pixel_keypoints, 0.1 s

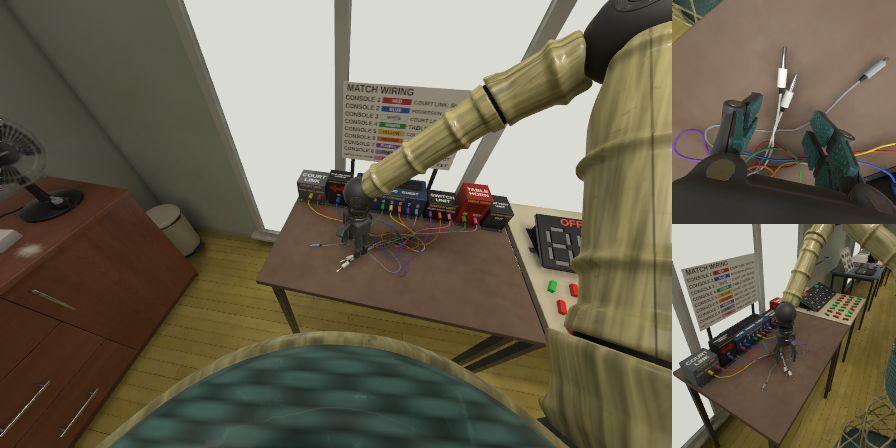R 64 72 773, 0 67 74, -50 -64 58, 64. Base. Camera 697, 0 -67 -74

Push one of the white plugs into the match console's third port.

R518498496519540512512526481 B500500500
